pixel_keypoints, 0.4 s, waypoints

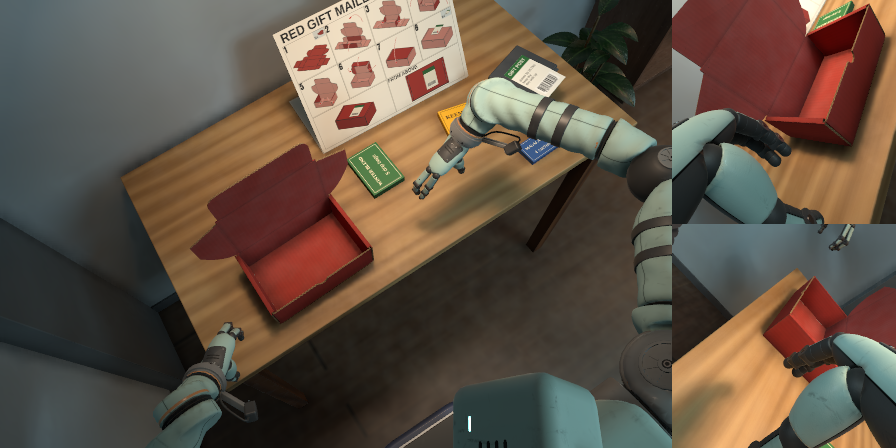R 213 -85 1018, 10 40 91, -85 50 -13, 81, tips 13 -11 103, 17 88 104, 4 90 105. L -177 234 894, 11 35 93, 3 93 -36, 52, tips 12 -7 104, 17 -71 105, 3 -72 105. Base. Camera 1811, -12 -42 -90

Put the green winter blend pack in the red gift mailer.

R610390497624419497584455498t500500500i500501500m500500500 L379684497401730496403663498t500500500i500500500m500500500 B527502502
